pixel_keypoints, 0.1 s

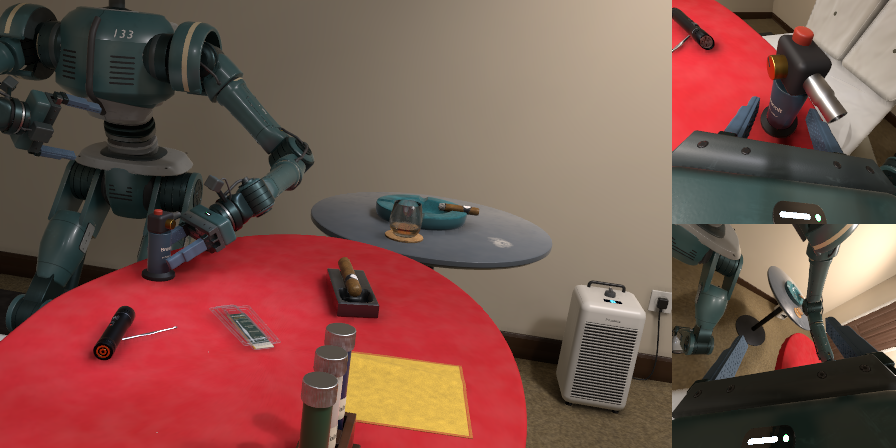R -512 -186 1471, 66 11 75, 56 -74 -38, 110. L -309 55 1319, -74 51 -44, -62 -28 73, 66. Camera 482, 10 -96 -27

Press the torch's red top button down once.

R188342500233398500260323500 L395470507335519512358540514
